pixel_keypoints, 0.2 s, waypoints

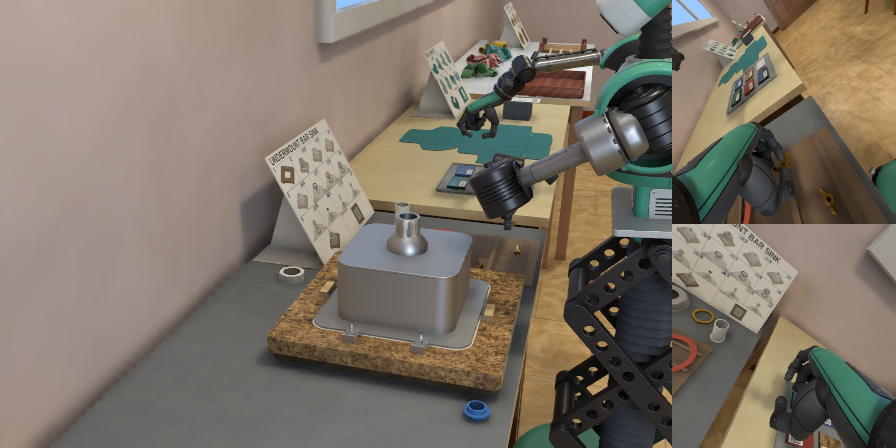R 384 -231 2086, -1 94 35, -91 -15 38, 13, tips 17 27 107, 17 67 108, 6 43 74, -10 40 66, -21 39 59. L 431 12 1930, -1 93 36, -21 35 -91, 2, tips 17 -34 106, 18 -58 108, 6 -43 68, -10 -41 60, -22 -40 55. Base. Camera 1513, 0 -93 -36

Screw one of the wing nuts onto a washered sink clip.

R642307500646373499631371500t500500500i500500500m500500500r500500500l500500500 L666433478663504480662500477t500499499i500502499m500500500r500500500l500500500 B500500500
